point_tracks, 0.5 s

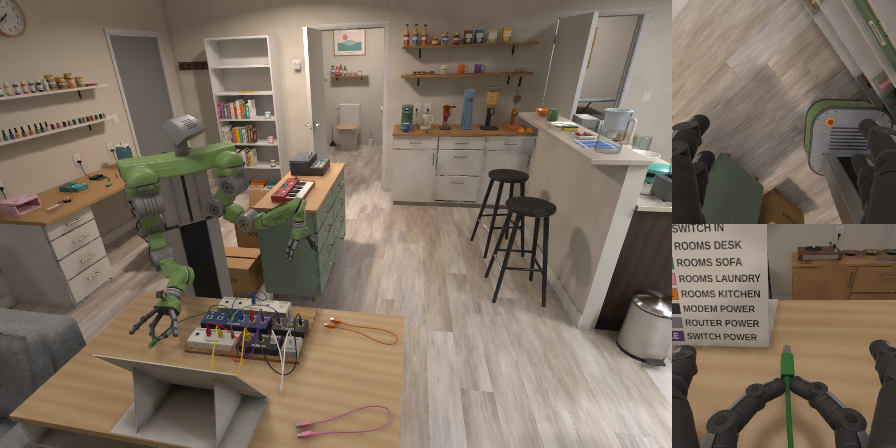R -645 399 1323, -10 76 -64, -99 -2 13, 126, tips 18 -84 142, 18 82 143, -18 12 146, -18 -6 143. L -170 145 1853, 3 90 43, -80 28 -53, 126, tips 18 74 147, 18 -74 147, -18 -74 147, -18 74 147. Base. Camera 1775, -4 -90 -43
0: (168.0, 304.3, 1.400)
1: (173.9, 335.7, 1.313)
2: (136.1, 333.3, 1.333)
3: (0.018, -0.084, 0.142)
4: (0.018, 0.082, 0.143)
5: (-0.018, 0.012, 0.146)
6: (-0.018, -0.006, 0.143)
10: (299.3, 230.4, 1.802)
11: (288.4, 256.6, 1.815)
12: (313.2, 247.2, 1.892)
13: (0.018, 0.074, 0.147)
14: (0.018, -0.074, 0.147)
15: (-0.018, -0.074, 0.147)
16: (-0.018, 0.074, 0.147)
base: (0.000, 0.000, 0.000)

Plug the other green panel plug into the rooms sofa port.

0: (167.2, 271.9, 1.341)
1: (176.7, 304.0, 1.269)
2: (134.5, 301.1, 1.270)
5: (-0.018, -0.005, 0.138)
6: (-0.018, 0.008, 0.135)
10: (299.3, 230.4, 1.802)
11: (288.5, 256.7, 1.814)
12: (313.2, 247.3, 1.892)
